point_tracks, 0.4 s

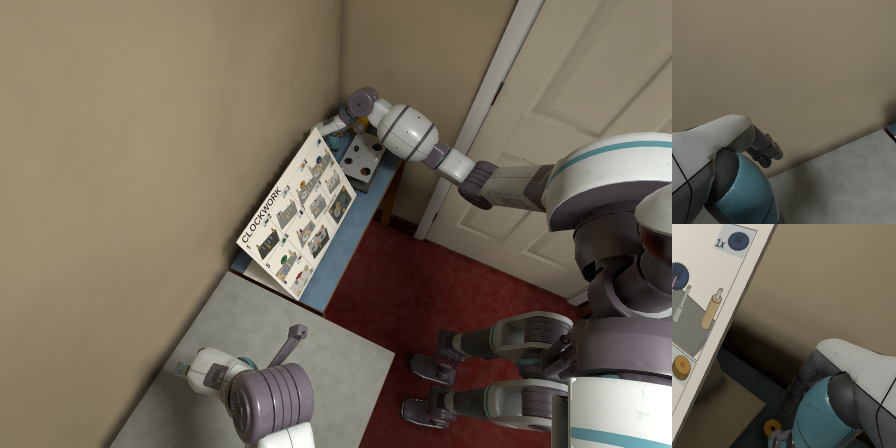R -51 -224 1308, -9 72 69, -99 -16 4, 11, tips 22 37 153, 24 80 154, 9 56 79. L -190 283 694, -2 48 88, 96 25 -12, 119, tips 21 14 152, 30 -130 154, 6 -130 154. Base. Camera 1897, 2 -48 -88
0: (322.7, 127.8, 1.225)
1: (324.8, 159.3, 1.307)
2: (316.0, 157.9, 1.308)
3: (0.022, 0.037, 0.153)
4: (0.024, 0.080, 0.154)
5: (0.009, 0.056, 0.079)
10: (214.7, 367.0, 0.589)
11: (267.2, 387.9, 0.686)
12: (197.3, 365.2, 0.702)
13: (0.021, 0.014, 0.152)
14: (0.030, -0.130, 0.154)
15: (0.006, -0.130, 0.154)
base: (0.000, 0.000, 0.000)

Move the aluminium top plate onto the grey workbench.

0: (342.8, 116.0, 1.173)
1: (343.0, 146.8, 1.267)
2: (334.3, 143.4, 1.272)
3: (0.022, 0.036, 0.153)
4: (0.024, 0.081, 0.155)
5: (0.009, 0.056, 0.088)
10: (215.2, 367.3, 0.588)
11: (267.6, 388.2, 0.685)
12: (197.7, 365.4, 0.702)
13: (0.021, 0.013, 0.152)
